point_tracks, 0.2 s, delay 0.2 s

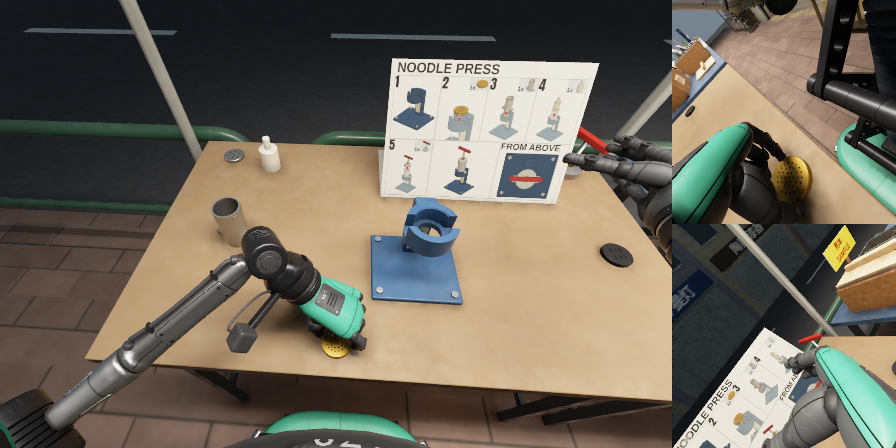R 379 -106 421, -46 -57 68, 89 -29 35, 96, tips 15 -12 123, 21 106 124, 4 106 125, -13 107 122, -28 104 102. L 2 195 495, 1 63 78, -95 -25 21, 32, tips 15 -14 124, 15 -79 125, 6 -44 67, -10 -40 59, -21 -40 54. Base. Head 3 47. Camera 522, 0 -63 -78
0: (707.4, 191.3, 0.339)
1: (573.0, 158.4, 0.400)
2: (619.1, 142.0, 0.441)
3: (0.015, -0.012, 0.123)
4: (0.021, 0.106, 0.124)
5: (0.004, 0.106, 0.125)
6: (-0.013, 0.107, 0.122)
7: (-0.028, 0.104, 0.102)
10: (335.9, 309.4, 0.402)
11: (321.9, 332.5, 0.501)
12: (351.0, 342.7, 0.490)
13: (0.015, -0.014, 0.124)
14: (0.015, -0.079, 0.125)
15: (0.006, -0.044, 0.067)
16: (-0.010, -0.040, 0.059)
17: (-0.021, -0.040, 0.054)
base: (0.000, 0.000, 0.000)
head: (0.057, 0.812)

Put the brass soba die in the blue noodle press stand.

0: (707.1, 191.2, 0.339)
1: (572.8, 158.3, 0.400)
2: (618.9, 141.9, 0.441)
10: (335.4, 307.8, 0.399)
11: (325.2, 332.9, 0.496)
12: (346.2, 340.3, 0.488)
13: (0.016, -0.035, 0.121)
14: (0.017, -0.058, 0.121)
15: (0.006, -0.044, 0.064)
16: (-0.010, -0.041, 0.057)
17: (-0.021, -0.041, 0.052)
head: (0.055, 0.811)
